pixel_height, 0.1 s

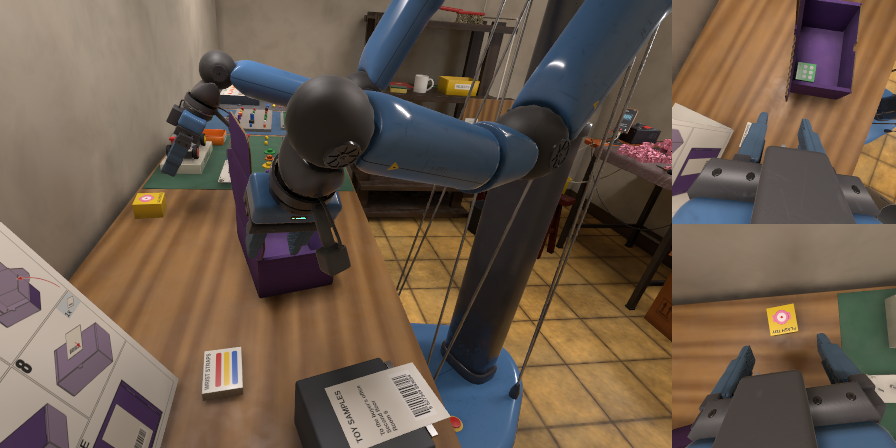R -341 317 820, -48 87 -12, -23 0 97, 90. L -63 271 430, -28 84 46, 92 10 38, 45. Base. Camera 441, 3 48 88, 100 -7 0

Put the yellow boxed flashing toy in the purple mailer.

R166171098 L272243170 B500500500
